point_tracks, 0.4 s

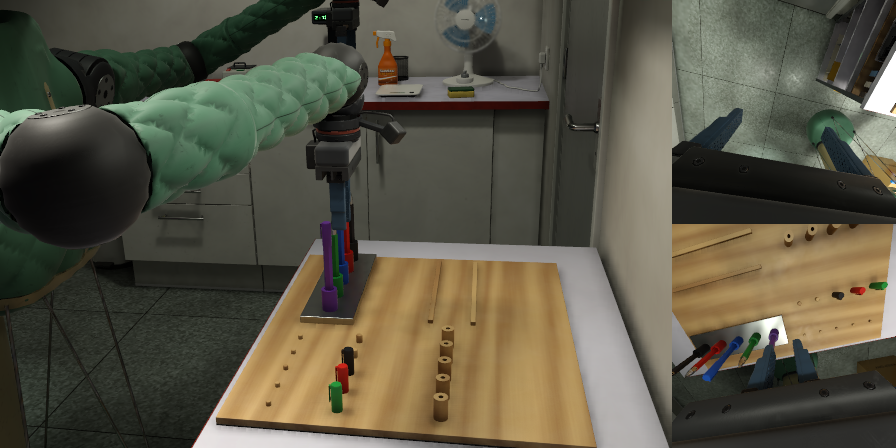R 8 -9 1111, 4 94 34, -19 34 -92, 26. L 27 -388 1785, 4 94 33, -18 34 -93, 110. Base. Camera 555, -4 -94 -34
0: (337.3, 136.8, 1.070)
1: (343.0, 211.5, 1.132)
2: (337.4, 221.8, 1.090)
10: (344.8, 6.4, 1.745)
11: (341.9, 62.9, 1.725)
12: (350.8, 55.4, 1.845)
base: (0.000, 0.000, 0.000)

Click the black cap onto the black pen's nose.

0: (341.1, 189.8, 0.991)
1: (347.0, 267.3, 1.052)
2: (341.2, 280.6, 1.010)
10: (344.6, 6.5, 1.745)
11: (341.7, 63.0, 1.726)
12: (350.6, 55.5, 1.846)
